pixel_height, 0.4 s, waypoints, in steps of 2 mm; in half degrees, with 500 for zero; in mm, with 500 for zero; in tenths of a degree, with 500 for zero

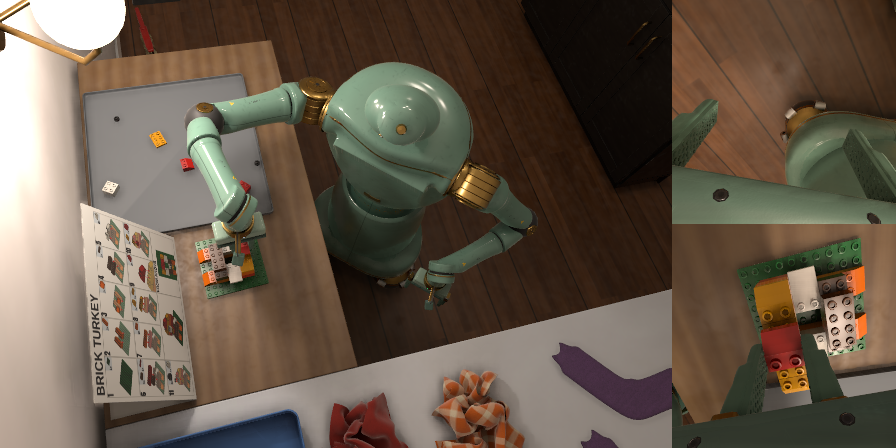R -102 1189 482, 0 100 1, -95 0 -30, 30. L 462 1628 517, 0 100 -1, -87 0 50, 110. Base. Camera 2122, 10 90 42, 99 -11 0

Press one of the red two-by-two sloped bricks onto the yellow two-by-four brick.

R241247463500500500471 B500500500
